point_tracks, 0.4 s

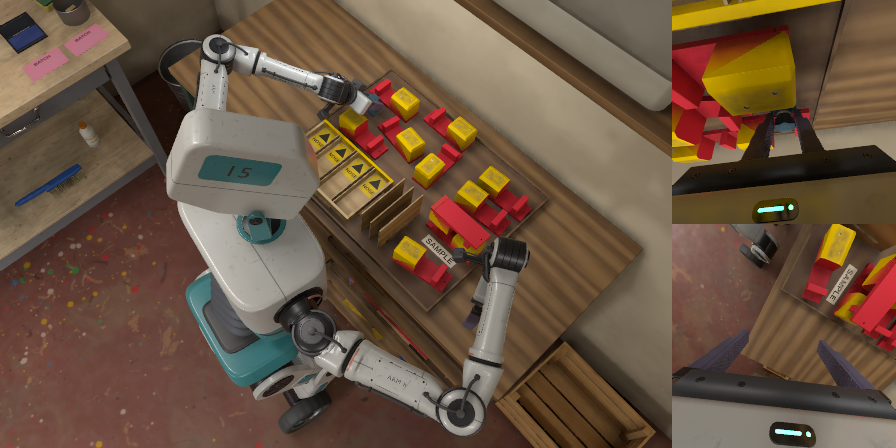R 330 171 1317, 1 44 90, 45 -81 38, 128. L 114 -370 1739, 49 -5 87, -67 -66 34, 37. Base. Camera 1458, -2 -44 -90
0: (490.8, 279.2, 1.209)
1: (467.0, 325.6, 1.289)
2: (490.1, 270.4, 1.346)
10: (354.1, 95.4, 1.635)
11: (366.0, 95.3, 1.749)
12: (379.1, 106.5, 1.729)
base: (0.000, 0.000, 0.000)

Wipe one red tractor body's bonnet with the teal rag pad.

10: (353.4, 91.1, 1.618)
11: (367.5, 92.9, 1.729)
12: (377.4, 101.7, 1.714)
